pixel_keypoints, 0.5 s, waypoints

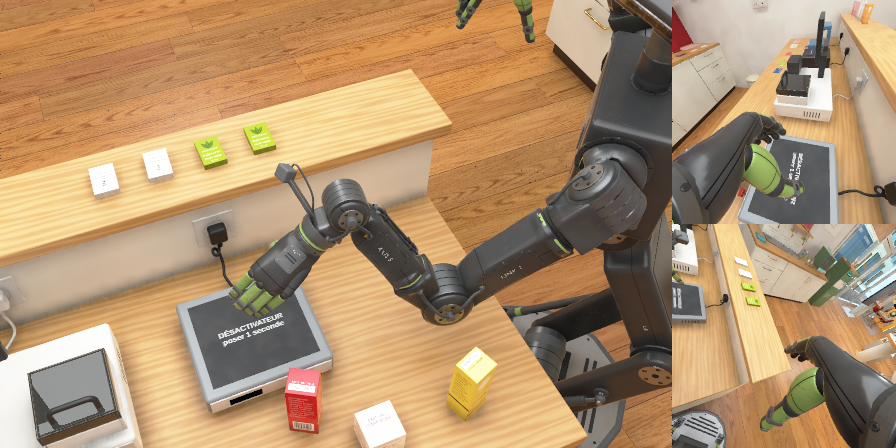R 269 -330 1187, 1 64 77, -92 -29 25, 96, tips 15 -12 123, 21 106 124, 4 106 125, -13 107 122, -28 104 102. L -137 92 1182, -41 34 85, 58 -62 53, 76, tips 15 -1 124, 21 -92 126, 4 -92 126, -12 -93 122, -27 -93 107. Camera 2080, -1 -64 -77

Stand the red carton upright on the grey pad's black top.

R670124500 L457633446460651450447730441t500499500i500500500m500500500r500500500l500500500
